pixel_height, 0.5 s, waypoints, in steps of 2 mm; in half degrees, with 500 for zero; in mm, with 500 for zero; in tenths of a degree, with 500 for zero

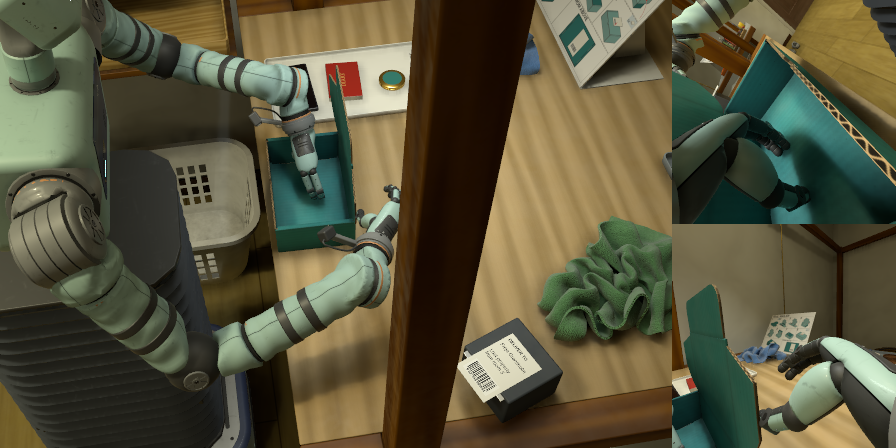R 54 1127 913, -24 53 81, 80 -36 47, 48, tips 12 9 105, 18 70 105, 4 70 105. L -62 1267 1076, 18 98 3, -27 2 96, 46, tips 10 -10 104, 17 -68 105, 4 -69 105. Base. Camera 2082, -1 79 61, 100 1 0

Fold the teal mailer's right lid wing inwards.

R342190477500500500501t501499500i500500499m500500500 L311185403499500500499t503500501i501499501m500501500 B501501500
